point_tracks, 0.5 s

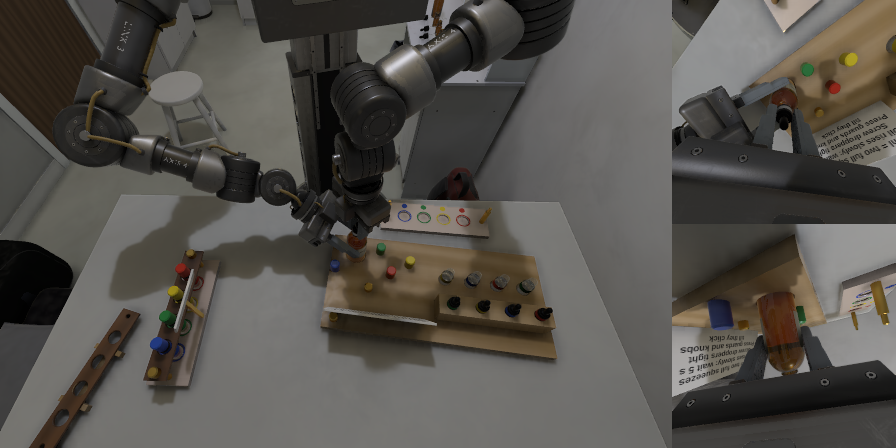R 47 41 686, 79 56 26, 39 -78 49, 43. L 44 8 636, 1 54 84, 57 69 -45, 21. Base. Camera 666, -1 -54 -84
0: (312.3, 210.5, 0.655)
1: (351.3, 253.9, 0.670)
2: (361.7, 230.4, 0.701)
10: (360.0, 189.6, 0.535)
11: (363.0, 234.1, 0.627)
12: (351.0, 220.2, 0.645)
base: (0.000, 0.000, 0.000)

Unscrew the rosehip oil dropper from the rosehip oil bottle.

0: (312.5, 210.5, 0.655)
1: (352.3, 251.9, 0.673)
2: (361.1, 232.1, 0.699)
10: (360.0, 188.9, 0.532)
11: (361.0, 229.0, 0.630)
12: (352.8, 224.0, 0.637)
